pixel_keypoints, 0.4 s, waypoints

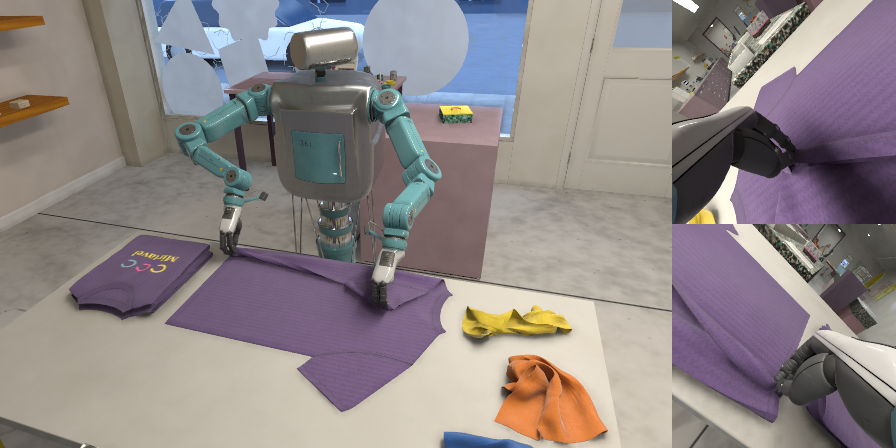R -319 80 1520, 4 88 48, -33 46 -82, 0, tips 9 45 121, 18 53 123, 4 59 125. L 120 198 1261, 4 88 48, 33 -47 82, 0, tips 17 -46 122, 23 -58 126, 3 -50 123. Base. Camera 1618, -4 -88 -48

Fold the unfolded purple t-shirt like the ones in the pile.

R393488502400536502396543496t506491503i503506502m500501500 L545556502546610502543619496t498508502i498502499m501493502 B500500500
